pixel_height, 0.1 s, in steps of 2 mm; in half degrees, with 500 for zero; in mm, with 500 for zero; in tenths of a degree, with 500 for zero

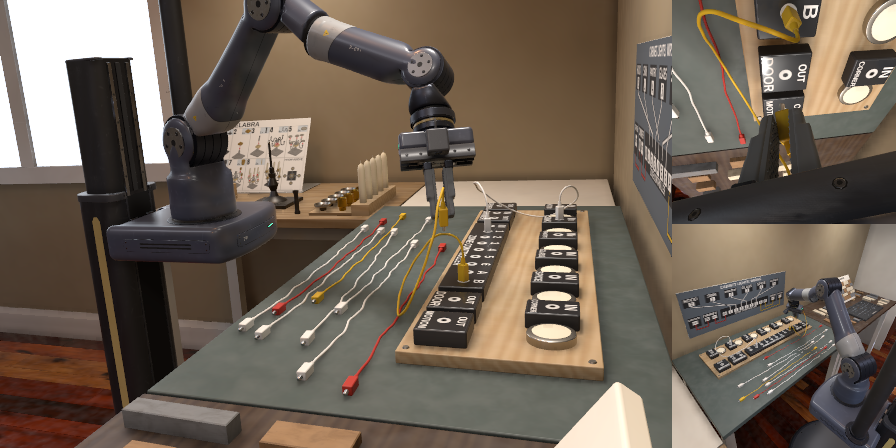R 144 203 923, -1 89 -46, 100 -2 -5, 12. Base. Camera 1187, -2 22 97, 100 7 0

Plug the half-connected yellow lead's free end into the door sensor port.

R449242470486497503488 B500500500
